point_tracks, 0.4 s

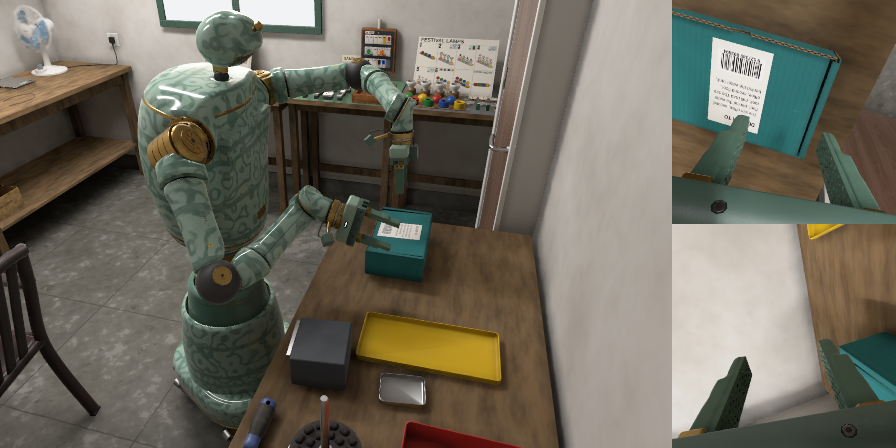R 129 26 1136, 94 34 -7, -25 79 56, 60. L 183 -108 1337, 6 92 38, 25 -38 89, 60. Base. Camera 794, 0 -85 -53
0: (341.9, 216.5, 1.145)
1: (394.7, 220.6, 1.113)
2: (384.3, 246.8, 1.158)
10: (400.0, 141.9, 1.292)
11: (402.2, 180.1, 1.373)
12: (398.7, 189.0, 1.302)
base: (0.000, 0.000, 0.000)

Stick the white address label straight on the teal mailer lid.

0: (342.2, 216.4, 1.145)
1: (394.9, 220.4, 1.113)
2: (384.5, 246.6, 1.158)
10: (406.1, 128.0, 1.316)
11: (407.7, 167.7, 1.392)
12: (404.6, 174.1, 1.319)
